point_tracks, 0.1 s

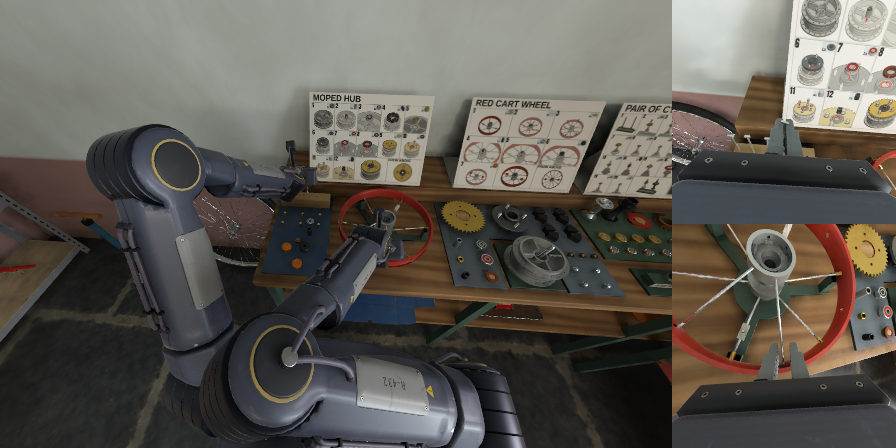R 149 90 687, 36 23 91, 93 -7 -35, 15. L -106 -180 789, 7 -37 93, 100 6 -5, 2. Base. Head 5 52. Camera 679, 0 -62 -79
0: (378.0, 248.4, 0.578)
1: (379.8, 253.8, 0.693)
2: (391.9, 253.5, 0.680)
10: (295.7, 176.0, 0.678)
11: (306.8, 169.7, 0.789)
12: (300.3, 169.5, 0.790)
base: (0.000, 0.000, 0.000)
head: (0.087, 0.906)

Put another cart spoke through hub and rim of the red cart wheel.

0: (382.5, 241.1, 0.557)
1: (382.2, 247.9, 0.672)
2: (394.4, 247.1, 0.662)
10: (298.4, 169.1, 0.655)
11: (308.2, 166.0, 0.768)
12: (302.2, 166.0, 0.769)
